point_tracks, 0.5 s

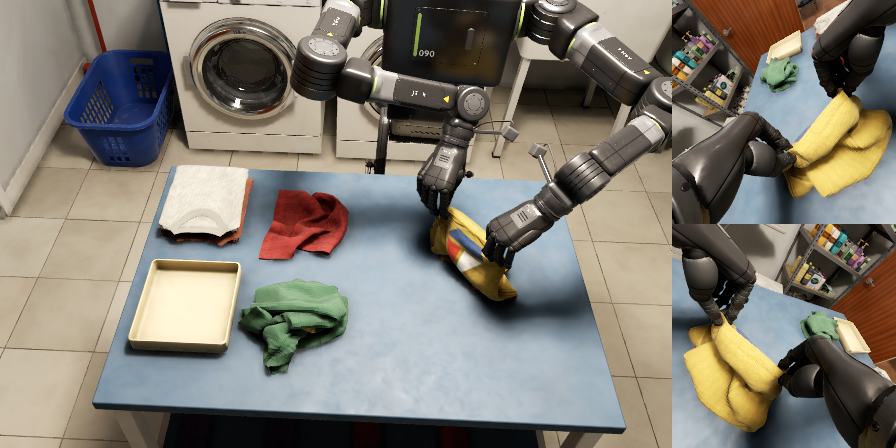R 226 -30 1297, 7 73 68, -57 59 -57, 0, tips 12 48 123, 23 58 127, 2 53 128, -12 47 122, -27 49 109. L 315 53 1220, -6 61 79, 94 -25 26, 0, tips 20 -39 125, 22 -55 127, 5 -52 124, -13 -47 121, -28 -49 109. Base. Camera 1034, 2 -69 -73
0: (446.6, 162.9, 1.215)
1: (445.9, 205.9, 1.303)
2: (441.4, 211.4, 1.291)
3: (0.012, 0.048, 0.123)
4: (0.023, 0.058, 0.127)
5: (0.002, 0.053, 0.128)
6: (-0.012, 0.047, 0.122)
7: (-0.027, 0.049, 0.109)
10: (513.0, 211.8, 1.125)
11: (500.1, 248.8, 1.223)
12: (491.2, 251.4, 1.217)
13: (0.020, -0.039, 0.125)
14: (0.022, -0.055, 0.127)
15: (0.005, -0.052, 0.124)
16: (-0.013, -0.047, 0.121)
17: (-0.028, -0.049, 0.109)
base: (0.000, 0.000, 0.000)

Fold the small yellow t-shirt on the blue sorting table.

0: (448.9, 150.2, 1.192)
1: (448.1, 194.8, 1.280)
2: (443.5, 200.4, 1.268)
3: (0.022, 0.088, 0.096)
4: (0.019, 0.029, 0.112)
5: (0.005, 0.034, 0.118)
10: (516.9, 199.1, 1.102)
11: (503.5, 237.8, 1.199)
12: (494.5, 240.5, 1.194)
13: (0.022, -0.085, 0.095)
14: (0.018, -0.022, 0.109)
15: (0.005, -0.041, 0.118)
16: (-0.013, -0.046, 0.121)
